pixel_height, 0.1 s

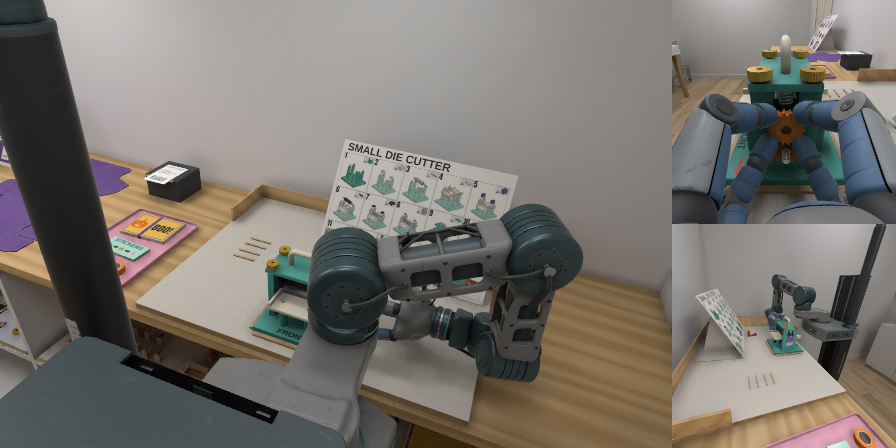R 60 599 699, -92 3 38, 29 71 65, 28, tips 0 -22 157, 25 0 157, 0 25 158, -22 0 157. Base. Camera 711, 2 52 85, 100 -5 0

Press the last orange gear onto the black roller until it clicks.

R352297112500500500485t500505498i492500497m500492497r508500496 B500500500
